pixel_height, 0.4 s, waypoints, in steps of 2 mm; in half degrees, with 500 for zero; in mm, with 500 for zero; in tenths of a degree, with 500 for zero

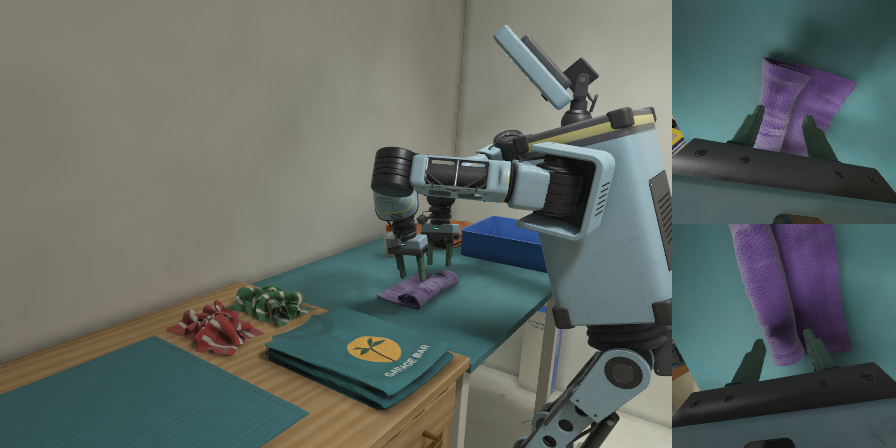R 335 501 1571, -1 97 -23, -77 14 62, 54. L 232 501 1440, 22 97 7, -78 13 61, 54. Base. Camera 1381, 0 24 97, 100 -2 0

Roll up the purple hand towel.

R444264437526500531504 L418278437525500532504
